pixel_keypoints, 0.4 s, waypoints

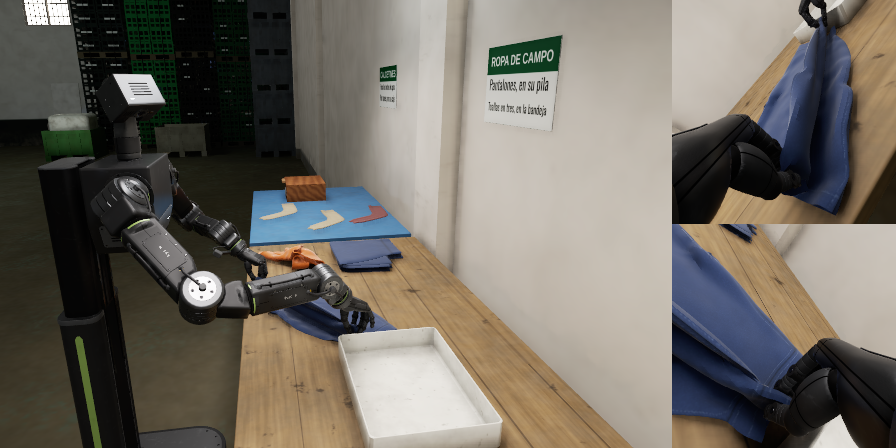R 50 280 1270, 6 95 31, 76 -24 60, 1, tips 13 23 104, 18 37 103, 3 37 104, -10 38 102, -23 71 92. L -257 191 1577, 17 95 25, -97 11 23, 0, tips 14 -31 105, 18 -43 106, 4 -42 106, -10 -39 102, -23 -40 91. Base. Camera 1470, -1 -96 -28

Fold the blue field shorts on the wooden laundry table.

R515594500515656502519652498t503529488i498486492m501492496r500500500l500502500 L414536500419587501424587501t504466482i497521489m500510494r500500500l500500500 B499500500
